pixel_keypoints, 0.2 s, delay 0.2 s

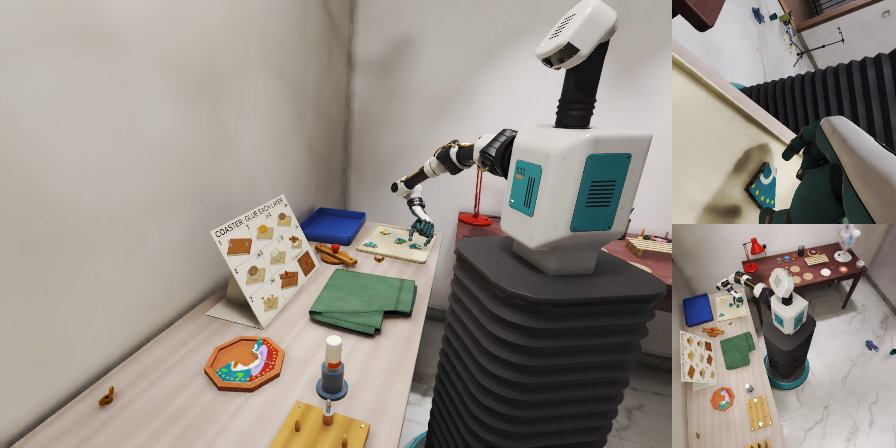R 339 69 1486, -37 93 -6, 73 25 -63, 36, tips 15 12 124, 15 82 125, 6 44 74, -10 40 66, -21 39 60. Base. Camera 588, 4 -94 -34

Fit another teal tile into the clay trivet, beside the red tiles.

R590488502573525505587532500t500500500i500500500m500500499r500500500l499500500 B500500500
